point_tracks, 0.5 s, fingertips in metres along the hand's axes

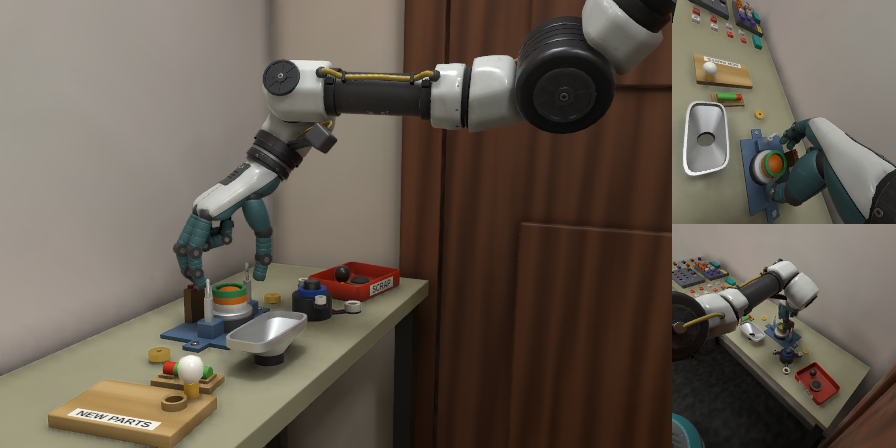R -131 61 836, -1 98 18, -91 7 -41, 59, tips 15 10 124, 23 85 125, 6 84 125, -10 41 63, -22 40 57. Base. Camera 284, 0 -98 -18
0: (226.3, 175.4, 0.813)
1: (259.5, 269.5, 0.852)
2: (196.5, 276.2, 0.819)
3 thumb: (0.015, 0.010, 0.124)
4 index: (0.023, 0.085, 0.125)
5 middle: (0.006, 0.084, 0.125)
6 ring: (-0.010, 0.041, 0.063)
7 little: (-0.022, 0.040, 0.057)
base: (0.000, 0.000, 0.000)

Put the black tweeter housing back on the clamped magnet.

0: (267.7, 128.1, 0.831)
1: (300.7, 224.6, 0.854)
2: (237.4, 224.7, 0.852)
4 index: (0.023, 0.084, 0.125)
6 ring: (-0.010, 0.041, 0.066)
7 little: (-0.022, 0.040, 0.058)
